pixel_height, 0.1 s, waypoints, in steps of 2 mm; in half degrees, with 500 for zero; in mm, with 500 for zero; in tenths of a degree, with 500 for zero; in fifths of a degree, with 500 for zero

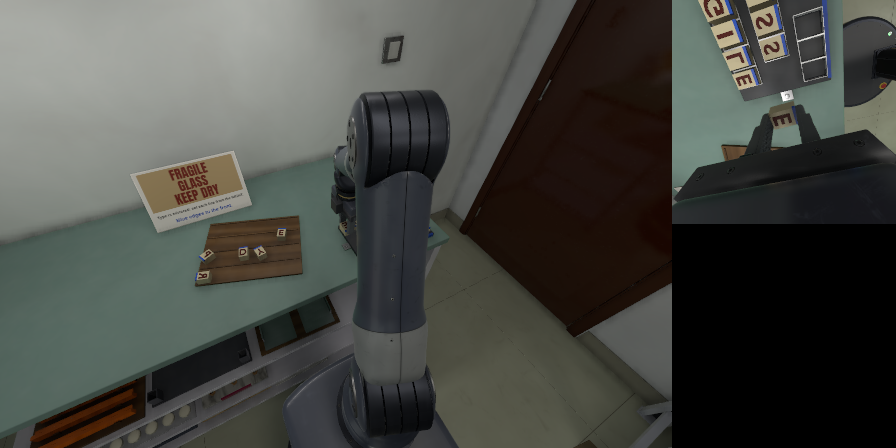R 32 573 535, -1 100 0, 47 1 -88, 34. Base. Head -26 47. Camera 1522, 0 73 69, 100 0 0

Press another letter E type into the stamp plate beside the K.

R355222475501497499490 B500500500 E501500
